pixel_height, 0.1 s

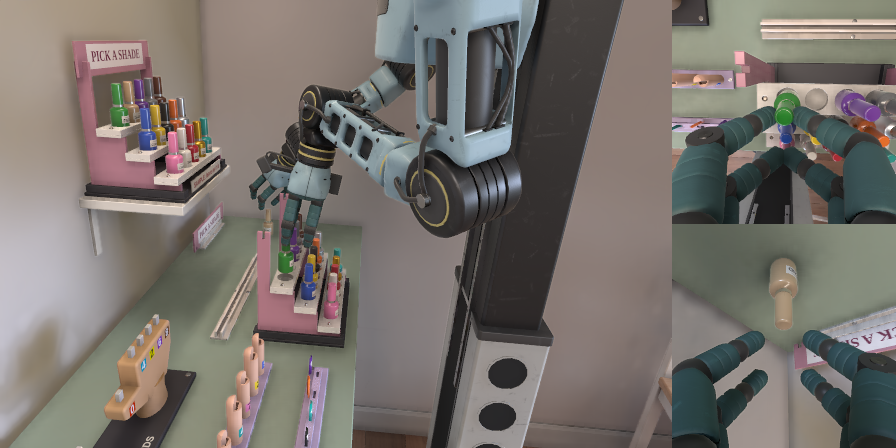R -168 411 1177, -46 81 35, -61 0 -79, 29, tips 18 -23 131, 19 23 131, -19 22 131, -19 -22 131. L -47 322 728, -17 98 -3, 7 4 100, 9, tips 19 13 131, 19 -12 131, -19 -6 128, -19 6 128. Base. Camera 511, 2 37 93, 100 -6 0

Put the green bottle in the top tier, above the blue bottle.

R264198100500500500501i500500500m500500500r500500500 L297239185501500500491t500489496i500518492m500509495r500491495 B500500500
